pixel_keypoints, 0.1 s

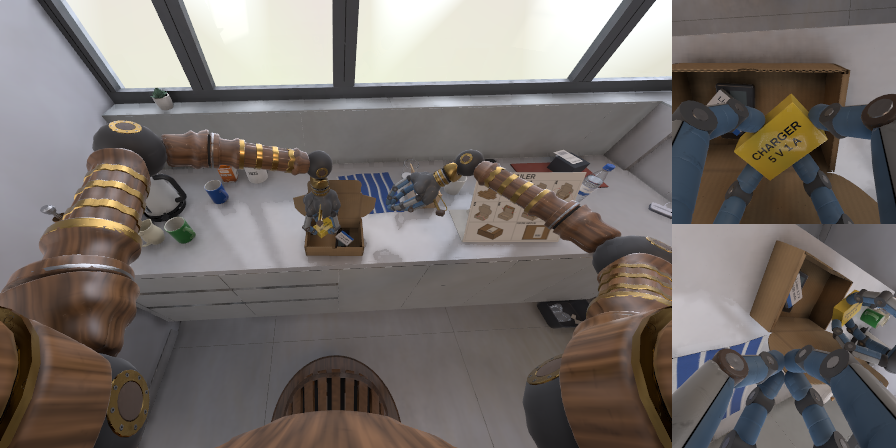R 218 -75 866, -72 42 55, -64 -71 -30, 7, tips 0 -12 180, 13 0 180, 0 14 179, -13 0 180. L -50 2 881, 0 62 78, -71 55 -44, 69, tips 0 45 178, 39 0 178, 0 -43 178, -25 0 178. Base. Head 0 52. Camera 828, 0 -62 -79

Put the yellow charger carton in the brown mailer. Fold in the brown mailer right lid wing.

R586443516558467506555463510t500505499i494500499m500495500r506500500 L485468500479507503494492496t500486495i479500491m500523491r518500491 B500500500
